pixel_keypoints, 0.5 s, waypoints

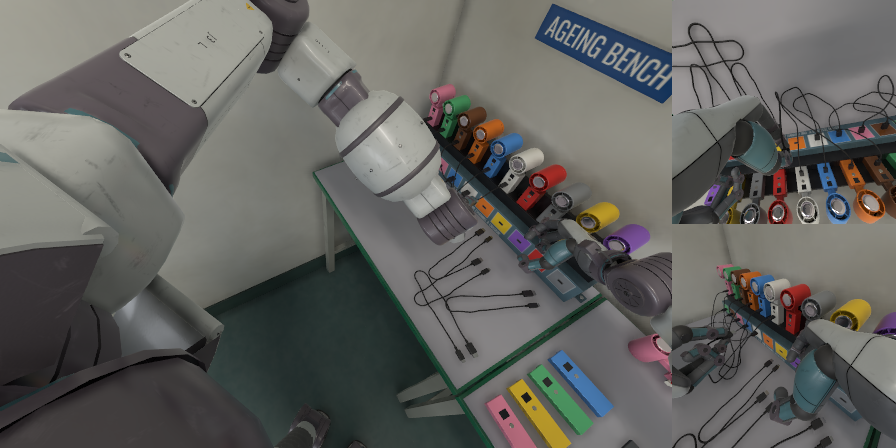R 451 59 699, -43 27 86, 54 -69 48, 32, tips 24 22 136, 24 94 138, 9 55 93. L 341 -48 743, 69 -50 53, -1 -74 -68, 0, tips 22 -48 153, 25 -71 155, 9 -55 78. Base. Camera 742, 0 -57 -82

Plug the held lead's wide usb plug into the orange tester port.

R743517497684545500688524495t500500500i500500500m500500500 L611517629t501485495i502515494m500500500
